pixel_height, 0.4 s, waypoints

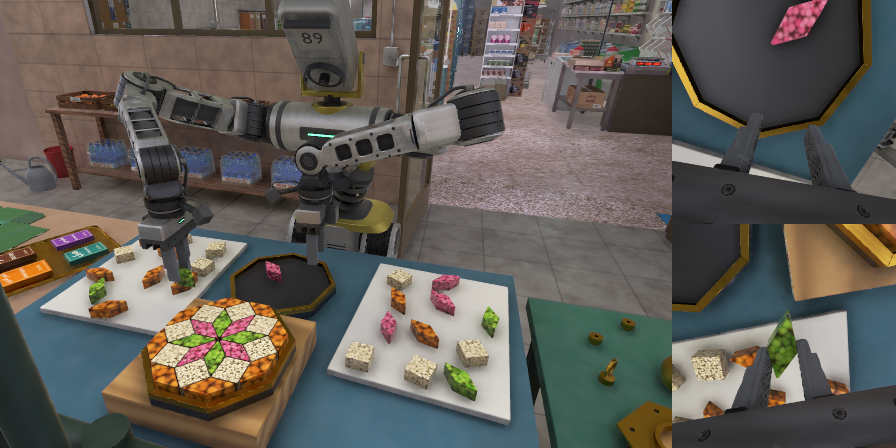R -297 426 661, 0 100 0, -23 0 -97, 26. L -41 438 746, 0 100 0, 20 0 98, 43. Base. Camera 518, 0 44 90, 100 0 0

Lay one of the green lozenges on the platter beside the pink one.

R221263082500472500497 L385255082500450499500 B500500500
